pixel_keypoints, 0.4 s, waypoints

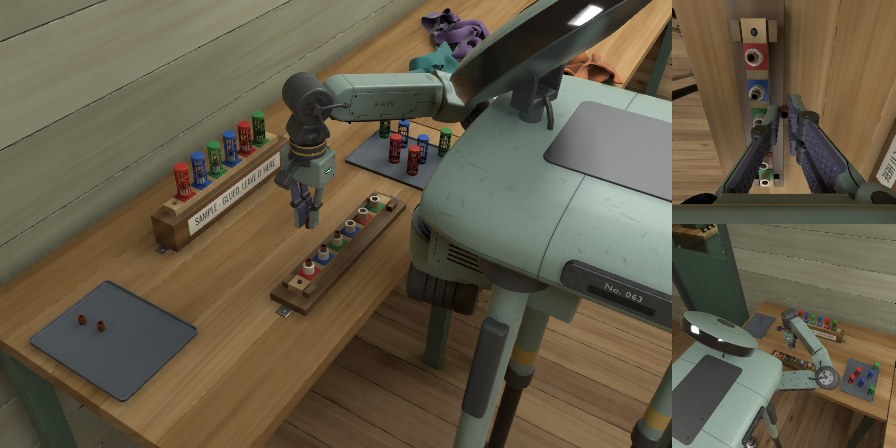R -51 -13 1233, -2 78 63, -84 -36 41, 10. Base. Camera 882, 1 -77 -63

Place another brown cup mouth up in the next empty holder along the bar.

R509393533513475532502469530 B500500500
